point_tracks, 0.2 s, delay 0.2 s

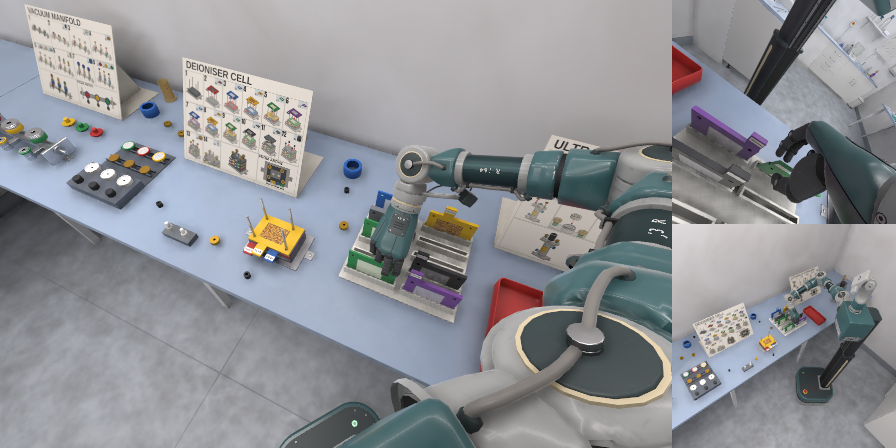R 128 83 678, 1 56 83, -41 75 -51, 23, tips 15 28 124, 24 66 125, 7 66 126, -10 41 66, -21 39 59. Base. Head -27 55. Camera 717, 0 -57 -82
0: (402.6, 231.4, 0.578)
1: (396.3, 253.0, 0.688)
2: (390.1, 268.9, 0.667)
3: (0.015, 0.028, 0.124)
4: (0.024, 0.066, 0.125)
5: (0.007, 0.066, 0.126)
6: (-0.010, 0.041, 0.066)
7: (-0.021, 0.039, 0.059)
base: (0.000, 0.000, 0.000)
head: (-0.468, 0.961)

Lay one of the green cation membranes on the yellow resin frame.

0: (402.9, 231.3, 0.578)
1: (395.8, 254.6, 0.686)
2: (391.0, 266.9, 0.669)
3: (0.015, 0.032, 0.125)
4: (0.024, 0.061, 0.125)
5: (0.007, 0.060, 0.126)
6: (-0.010, 0.040, 0.065)
7: (-0.021, 0.039, 0.060)
